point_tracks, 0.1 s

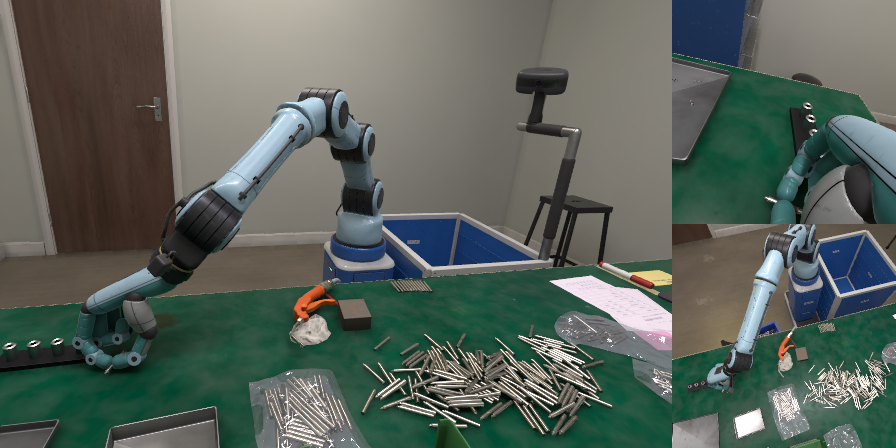R -334 216 566, -8 100 3, -99 -9 5, 0, tips 21 45 128, 23 63 130, 7 53 77, -12 50 69, -25 49 62. Camera 1156, 6 -95 -32
0: (117.3, 287.6, 0.563)
1: (118.2, 367.8, 0.566)
2: (105.3, 366.4, 0.567)
3: (0.021, 0.045, 0.128)
4: (0.023, 0.063, 0.130)
5: (0.007, 0.053, 0.077)
6: (-0.012, 0.050, 0.069)
7: (-0.025, 0.049, 0.062)

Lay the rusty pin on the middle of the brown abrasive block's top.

0: (118.4, 276.6, 0.559)
1: (118.9, 357.7, 0.561)
2: (106.0, 356.3, 0.562)
3: (0.021, 0.047, 0.127)
4: (0.023, 0.060, 0.128)
5: (0.007, 0.053, 0.079)
6: (-0.012, 0.050, 0.070)
7: (-0.025, 0.049, 0.063)
